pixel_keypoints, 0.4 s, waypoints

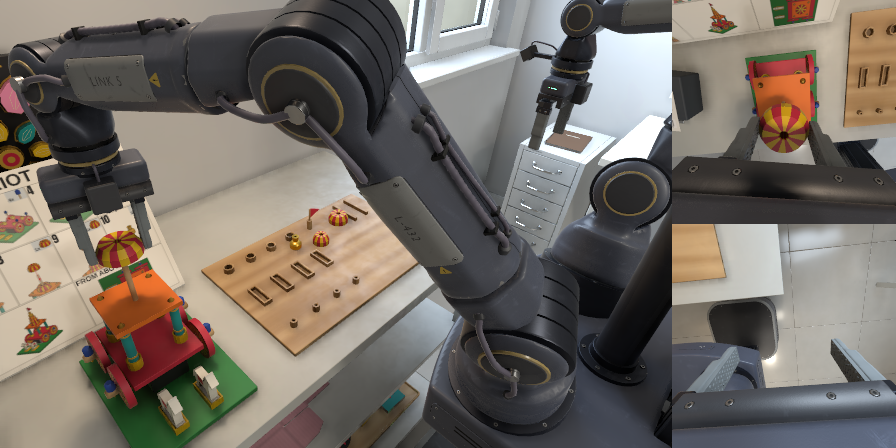R 434 -183 881, -3 82 57, 71 -39 59, 110. L -288 29 569, -3 82 57, 83 -30 47, 57. Base. Camera 600, 3 -82 -57

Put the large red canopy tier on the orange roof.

L263437528313541520262565529 B500500500
